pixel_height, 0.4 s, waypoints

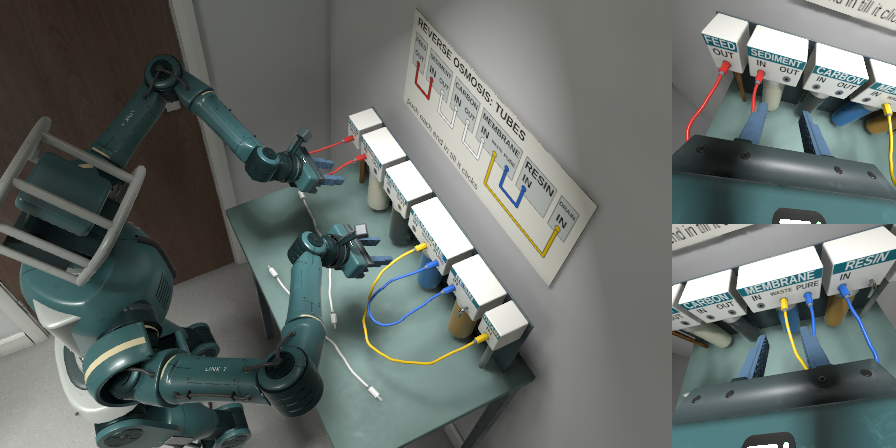R 101 1085 697, 73 57 37, 45 1 -89, 44. L -1 1083 917, 73 57 37, 45 0 -89, 45. Base. Camera 1339, 0 82 58, 100 0 0

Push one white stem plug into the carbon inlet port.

R375253245500512500500 L325178242500495500500 B500500500
